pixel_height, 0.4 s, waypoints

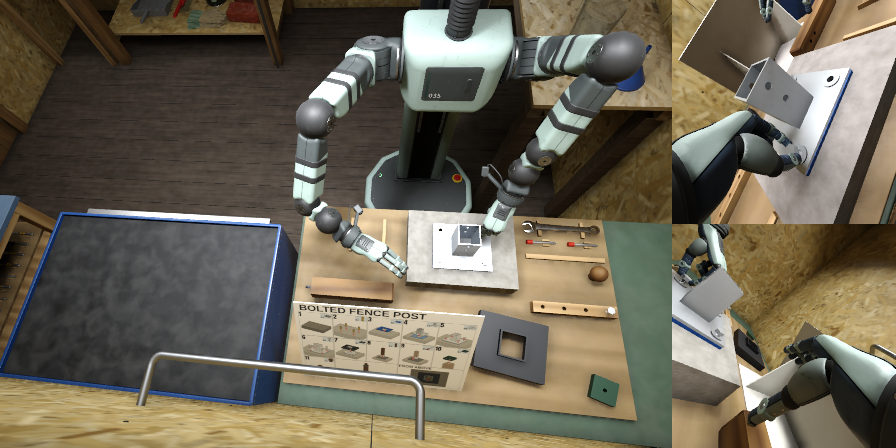R 56 991 296, 50 79 -36, 64 -62 -45, 81, tips 13 -10 103, 18 89 104, 3 90 105, -11 90 102. L 328 1035 403, 0 100 0, 48 0 88, 4, tips 13 -29 105, 13 -53 105, 5 -38 53, -9 -36 47. Base. Camera 1136, -8 92 39, 100 9 0

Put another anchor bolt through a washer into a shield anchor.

R390263145t500500500r500500500 L484229095500500500502t500501500i500499500m500500501r500500500 B500500500
